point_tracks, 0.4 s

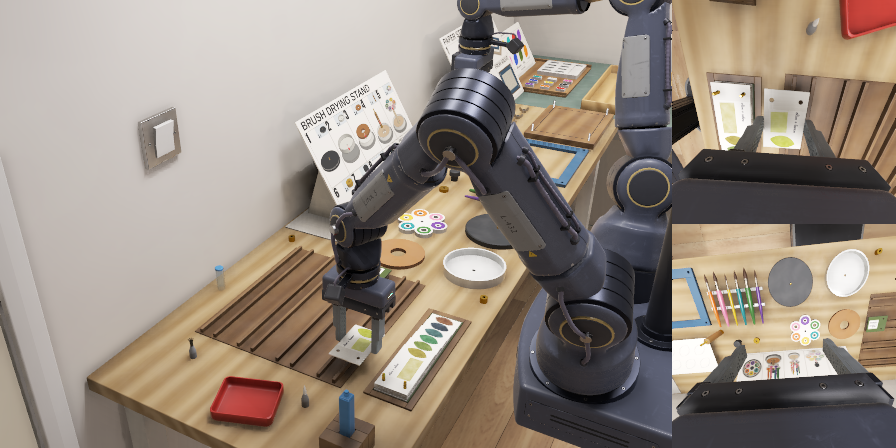R 290 -252 1514, 2 88 48, -51 43 -75, 110. L 38 191 1174, 2 87 49, -86 -24 45, 57. Camera 790, -2 -87 -48
0: (473.9, 50.8, 1.456)
1: (480.4, 97.3, 1.563)
2: (458.5, 115.6, 1.466)
10: (357.6, 277.5, 1.116)
11: (337.7, 330.6, 1.192)
12: (378.0, 344.9, 1.157)

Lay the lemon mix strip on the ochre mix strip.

0: (473.9, 50.8, 1.457)
1: (480.3, 97.3, 1.563)
2: (458.5, 115.6, 1.466)
10: (401.2, 291.6, 1.085)
11: (380.5, 346.2, 1.158)
12: (418.1, 359.3, 1.128)
